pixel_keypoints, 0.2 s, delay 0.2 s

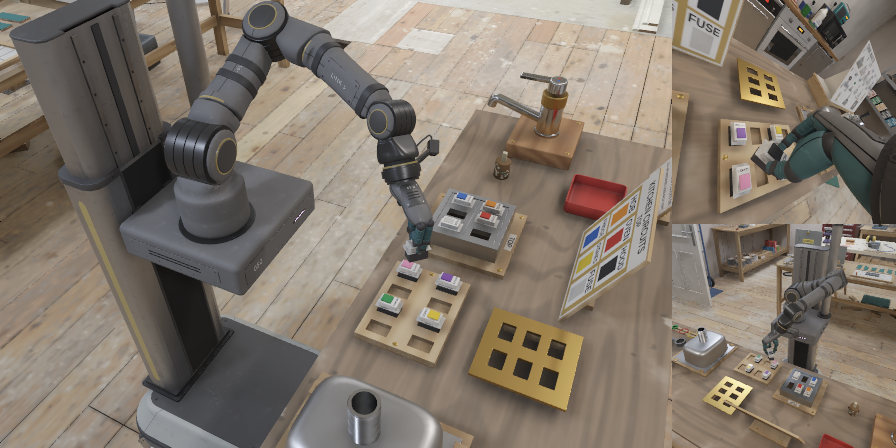R 140 34 973, 4 75 66, 28 62 -73, 9, tips 13 22 105, 13 51 106, 6 37 54. Base. Camera 787, -4 -75 -66

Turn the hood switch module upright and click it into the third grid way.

R604429517593506510603515521t501517495i503483493m500500499
